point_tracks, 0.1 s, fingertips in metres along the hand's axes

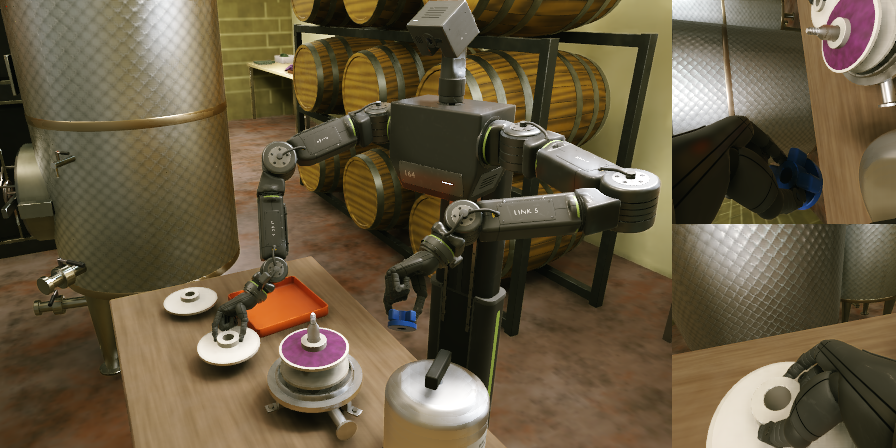R -261 275 1281, -2 91 -42, -100 0 5, 31, tips 11 10 105, 12 69 105, 5 38 52, -9 36 47, -18 35 43. L 114 160 920, -12 92 -37, 98 6 -18, 14, tips 13 -20 104, 13 -54 105, 5 -38 53, -9 -36 47, -19 -35 43. Camera 802, -1 -92 -38
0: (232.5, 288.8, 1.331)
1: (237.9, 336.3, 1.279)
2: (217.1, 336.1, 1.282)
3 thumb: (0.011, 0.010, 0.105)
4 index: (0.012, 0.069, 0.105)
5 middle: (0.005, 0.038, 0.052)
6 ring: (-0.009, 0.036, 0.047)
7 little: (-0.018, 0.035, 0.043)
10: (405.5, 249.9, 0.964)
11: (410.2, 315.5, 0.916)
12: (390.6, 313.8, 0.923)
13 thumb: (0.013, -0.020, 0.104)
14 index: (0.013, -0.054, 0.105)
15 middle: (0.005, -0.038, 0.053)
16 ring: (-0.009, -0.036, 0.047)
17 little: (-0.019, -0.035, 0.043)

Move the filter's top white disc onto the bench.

0: (233.5, 296.3, 1.340)
1: (235.6, 343.8, 1.289)
2: (221.1, 343.6, 1.291)
3 thumb: (0.014, 0.035, 0.100)
4 index: (0.015, 0.045, 0.100)
6 ring: (-0.009, 0.035, 0.047)
10: (405.8, 249.9, 0.963)
11: (406.4, 315.3, 0.918)
12: (394.9, 314.2, 0.921)
13 thumb: (0.014, -0.035, 0.100)
14 index: (0.015, -0.038, 0.100)
15 middle: (0.005, -0.037, 0.053)
16 ring: (-0.009, -0.035, 0.047)
17 little: (-0.018, -0.036, 0.043)
